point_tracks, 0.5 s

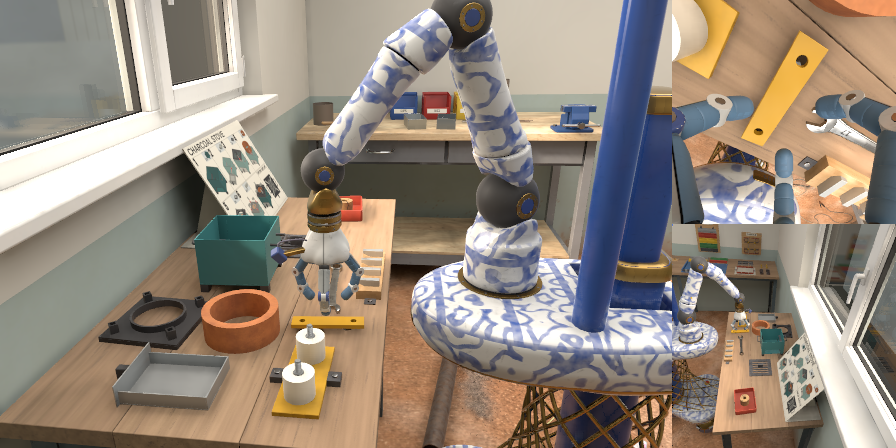R -16 144 943, 2 93 36, 5 -36 93, 58, tips 0 -37 139, 32 19 139, -32 19 138. Base. Camera 523, -2 -93 -36
0: (324.3, 241.1, 0.900)
1: (324.8, 311.3, 0.907)
2: (327.6, 290.2, 0.980)
3: (0.000, -0.037, 0.139)
4: (0.032, 0.019, 0.139)
5: (-0.032, 0.019, 0.138)
base: (0.000, 0.000, 0.000)

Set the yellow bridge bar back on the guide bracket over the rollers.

0: (324.7, 248.8, 0.908)
1: (325.1, 318.3, 0.915)
2: (328.5, 296.9, 0.987)
4: (0.033, 0.019, 0.139)
